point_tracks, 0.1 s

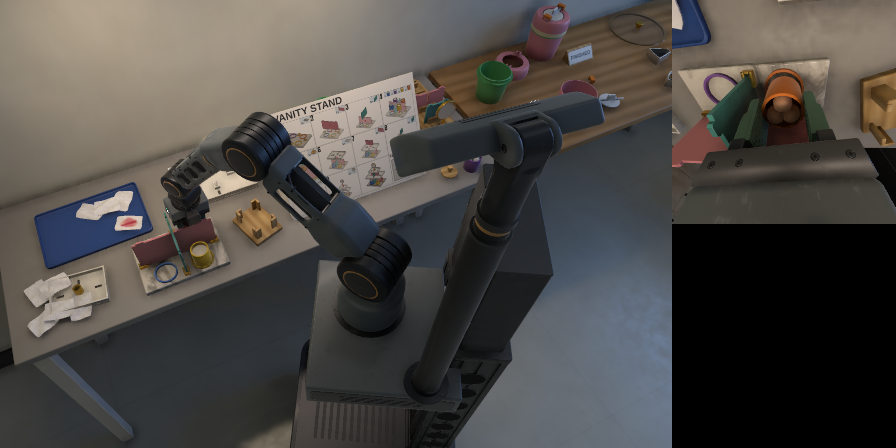R -377 -7 1409, -13 51 85, 85 -38 36, 45. Base. Camera 1219, 1 -59 -81
0: (184.0, 194.6, 1.307)
1: (177.0, 225.2, 1.398)
2: (200.8, 215.6, 1.421)
base: (0.000, 0.000, 0.000)

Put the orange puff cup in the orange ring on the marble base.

0: (184.6, 195.7, 1.312)
1: (178.5, 225.9, 1.403)
2: (200.0, 217.2, 1.424)
